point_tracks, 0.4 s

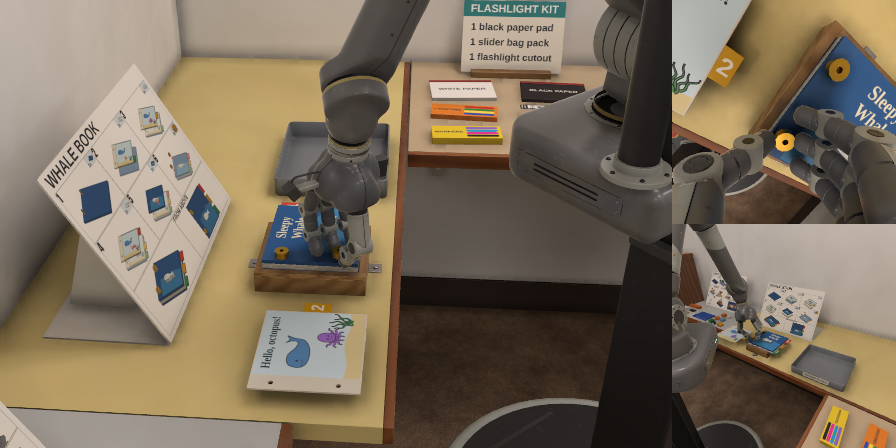R 6 34 1341, -6 77 63, -47 -58 66, 18, tips 0 -21 176, 30 18 178, 0 20 179, -30 18 177. Base. Camera 804, -1 -85 -52
0: (344.8, 182.7, 1.265)
1: (345.1, 252.7, 1.329)
2: (333.5, 237.9, 1.354)
3: (0.000, -0.021, 0.176)
4: (0.030, 0.018, 0.178)
5: (0.000, 0.020, 0.179)
6: (-0.030, 0.018, 0.177)
base: (0.000, 0.000, 0.000)

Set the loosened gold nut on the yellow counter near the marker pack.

0: (344.9, 166.7, 1.251)
1: (342.8, 235.3, 1.320)
2: (335.7, 226.5, 1.335)
3: (0.000, -0.018, 0.175)
4: (0.030, 0.019, 0.177)
5: (0.000, 0.015, 0.177)
